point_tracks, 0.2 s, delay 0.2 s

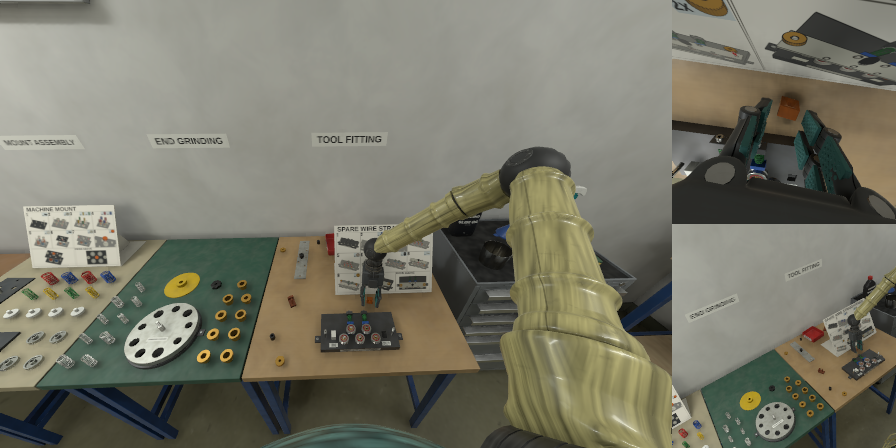R 139 306 911, -3 92 39, 99 7 -10, 42. Base. Head -17 36. Camera 1697, 0 -81 -58
0: (371.7, 273.7, 0.864)
1: (361.4, 297.5, 0.914)
2: (376.8, 299.1, 0.907)
base: (0.000, 0.000, 0.000)
head: (-0.299, 0.621)

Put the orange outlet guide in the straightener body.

0: (371.8, 274.3, 0.866)
1: (361.5, 297.9, 0.916)
2: (376.8, 299.6, 0.910)
head: (-0.296, 0.621)
